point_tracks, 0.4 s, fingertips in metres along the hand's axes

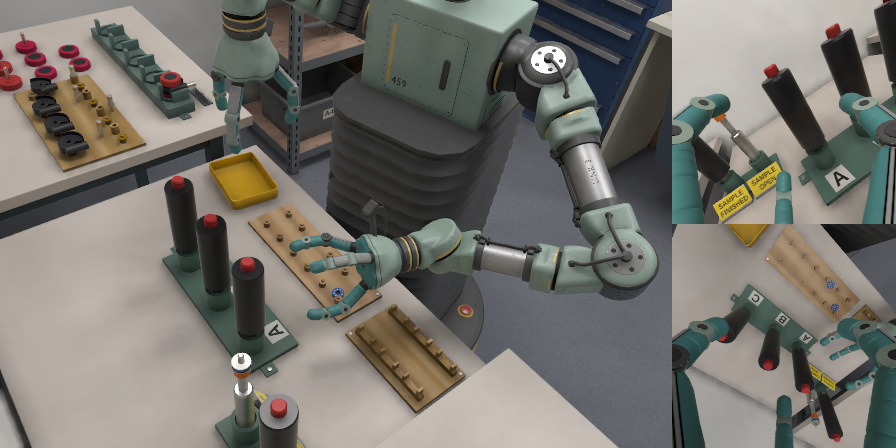R -135 -162 909, -6 71 70, 73 51 -45, 114, tips 0 -66 146, 56 32 146, -56 32 146. L -40 82 926, -94 19 -29, -34 -67 66, 115, tips 0 66 147, 56 -33 147, -56 -33 147. Base. Camera 871, 7 -72 -69
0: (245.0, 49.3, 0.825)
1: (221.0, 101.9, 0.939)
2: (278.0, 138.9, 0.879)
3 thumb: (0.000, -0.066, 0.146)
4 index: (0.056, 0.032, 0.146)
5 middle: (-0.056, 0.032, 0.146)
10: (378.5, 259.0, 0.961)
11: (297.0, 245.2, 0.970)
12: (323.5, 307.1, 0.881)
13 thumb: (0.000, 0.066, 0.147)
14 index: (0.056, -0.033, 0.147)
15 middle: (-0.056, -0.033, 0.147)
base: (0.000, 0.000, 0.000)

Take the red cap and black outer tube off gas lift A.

0: (244.2, 107.2, 0.784)
1: (229.2, 158.0, 0.895)
2: (267.1, 195.4, 0.838)
3 thumb: (0.000, -0.056, 0.146)
4 index: (0.040, 0.023, 0.146)
5 middle: (-0.040, 0.023, 0.147)
10: (377.8, 264.2, 0.970)
11: (298.7, 254.4, 0.973)
12: (321.3, 307.8, 0.897)
13 thumb: (0.000, 0.058, 0.147)
14 index: (0.045, -0.026, 0.147)
15 middle: (-0.045, -0.026, 0.147)
